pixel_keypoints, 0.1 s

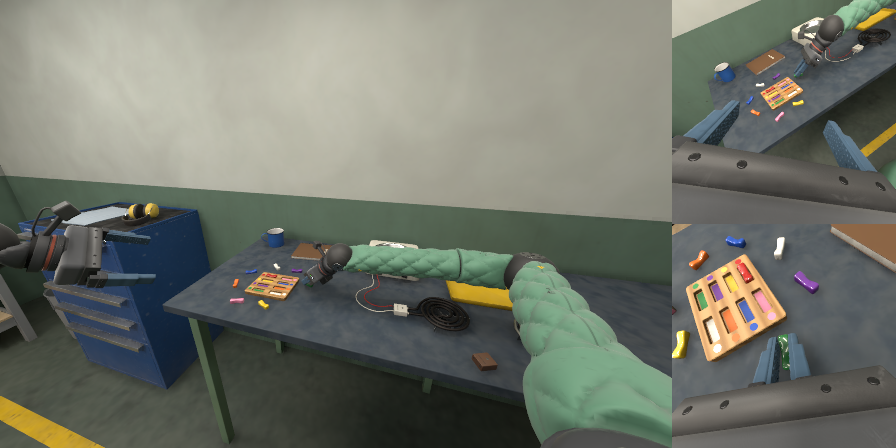R -109 211 845, -59 51 63, 58 -28 76, 13. L -424 76 497, 57 20 79, 55 63 -55, 110. Camera 1366, 0 -94 -34

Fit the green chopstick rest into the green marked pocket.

R484556488463576489467572480 L226542499312583499307520499
